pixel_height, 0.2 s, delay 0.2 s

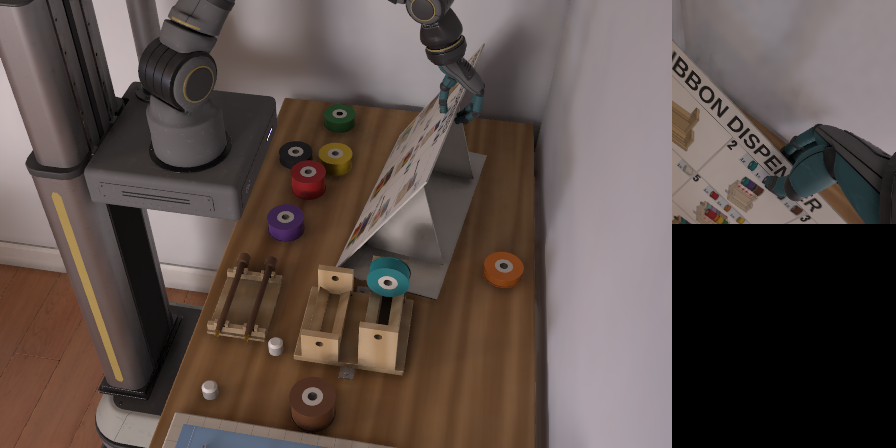R 201 790 1078, -24 97 9, 91 26 -33, 16, tips 13 25 105, 18 54 105, 4 54 106. Base. Camera 1024, 0 70 71, 100 0 0

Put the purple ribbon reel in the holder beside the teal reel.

R452110234500500500485t500507500i500491500m500491499 B500500500
